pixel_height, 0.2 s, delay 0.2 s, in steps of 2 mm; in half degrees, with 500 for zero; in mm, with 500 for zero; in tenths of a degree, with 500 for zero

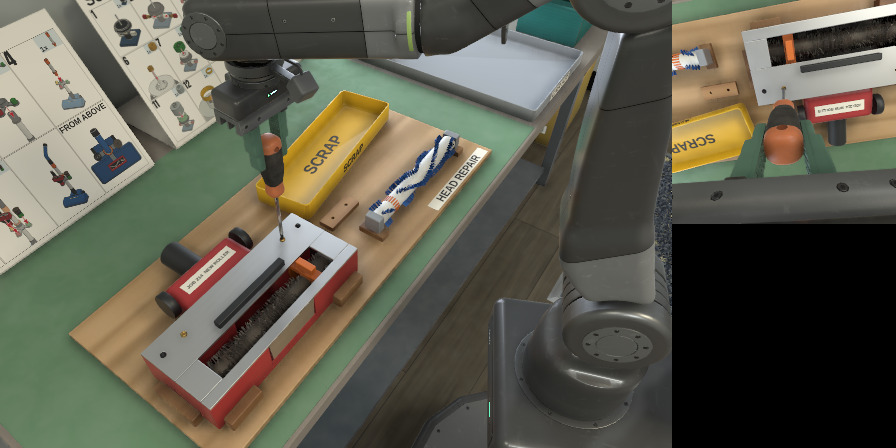R -108 480 571, -1 100 0, -66 -1 -75, 31. Base. Camera 1600, -3 74 67, 100 3 0

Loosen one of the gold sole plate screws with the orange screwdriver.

R268155558501390500491 B500500500
